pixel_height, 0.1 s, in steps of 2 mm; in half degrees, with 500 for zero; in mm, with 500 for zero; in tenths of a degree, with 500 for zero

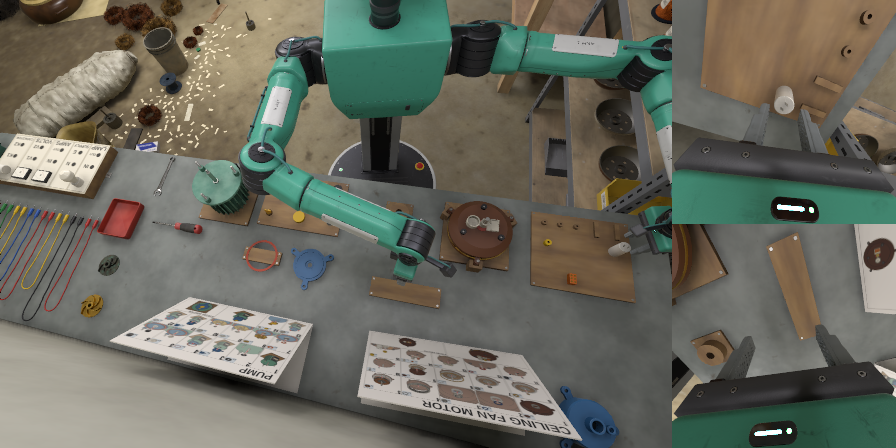R 89 876 230, 0 100 0, -38 0 -93, 80. L 706 937 293, 0 100 0, 1 0 100, 38. Base. Camera 1810, -11 92 38, 99 12 0

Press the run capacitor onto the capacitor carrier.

R406266467 L629244428500500500500 B500500500
